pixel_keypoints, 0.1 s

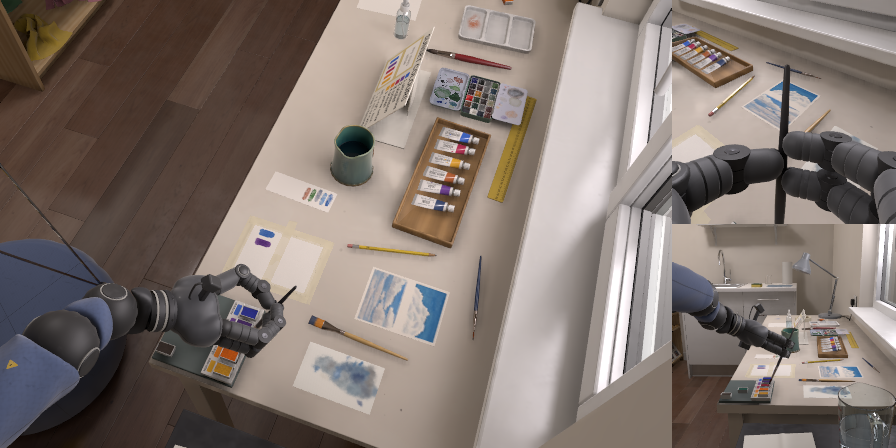R -98 137 1011, 81 7 58, 28 83 -48, 0, tips 0 -12 158, 15 8 161, -15 9 161. Base. Camera 1823, 4 -52 -85

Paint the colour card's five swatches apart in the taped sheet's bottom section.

R370618489438608490441624490t500519481i500488493m500491498
